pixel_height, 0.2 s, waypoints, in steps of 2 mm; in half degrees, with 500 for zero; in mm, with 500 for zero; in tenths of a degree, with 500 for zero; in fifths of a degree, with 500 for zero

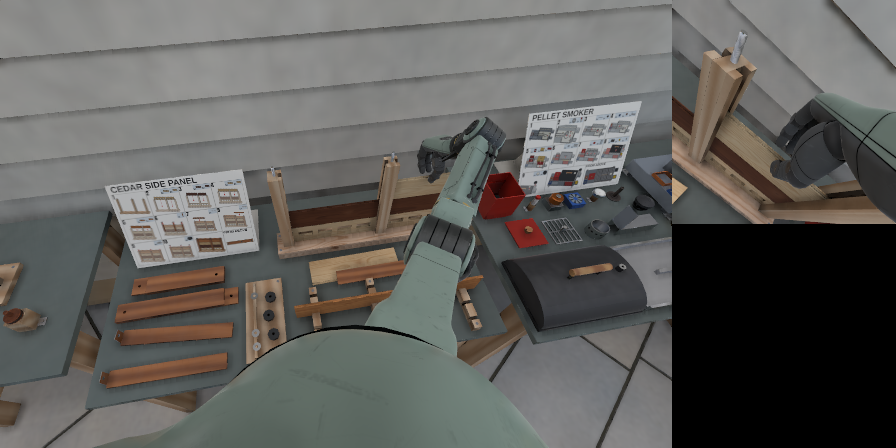R 280 713 696, 1 100 1, -30 -1 95, 22, tips 19 35 148, 27 77 150, 5 77 150, -16 78 146. Base. Head 10 55. Camera 1695, 0 82 58, 100 0 0

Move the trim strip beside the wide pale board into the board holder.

R428170495500499500501t500500500i500500499m500500501r500500500 B500500500 E501500
